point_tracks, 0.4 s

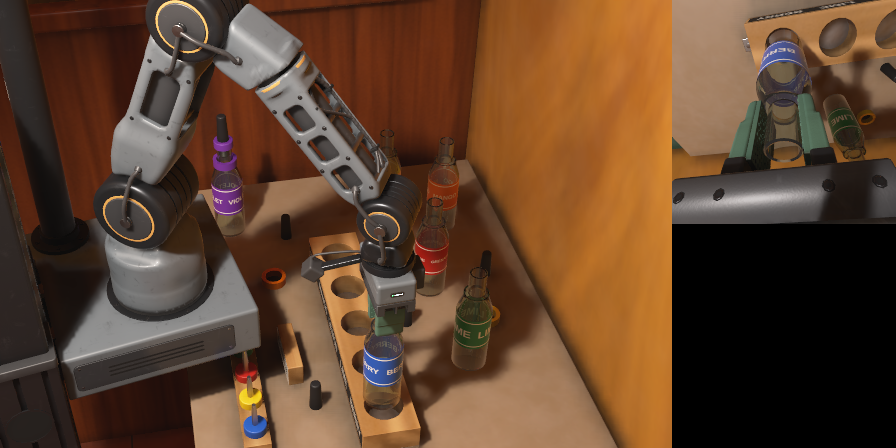R 69 129 1354, 0 78 63, -23 -61 76, 26. Base. Camera 1178, 0 -78 -63
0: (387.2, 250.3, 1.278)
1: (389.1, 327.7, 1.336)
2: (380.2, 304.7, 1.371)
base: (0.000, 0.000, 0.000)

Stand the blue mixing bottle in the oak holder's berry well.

0: (387.9, 252.6, 1.279)
1: (387.3, 323.3, 1.347)
2: (383.4, 313.2, 1.363)
